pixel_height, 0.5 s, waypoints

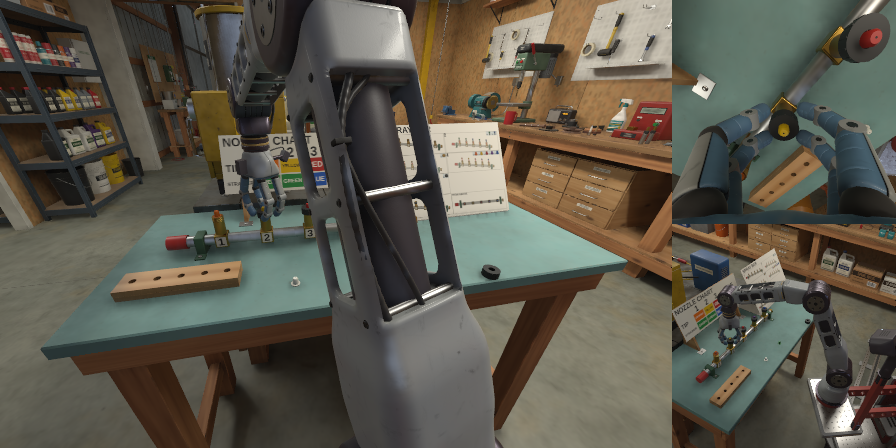R -178 269 588, 0 100 0, 78 0 -62, 29, tips 18 -23 146, 18 22 147, -18 22 147, -18 -22 147. Base. Head -47 27. Camera 366, 0 46 89, 100 0 0

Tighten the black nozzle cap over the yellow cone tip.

R264210097500377501498t500501500i500500500m500500500r500500500
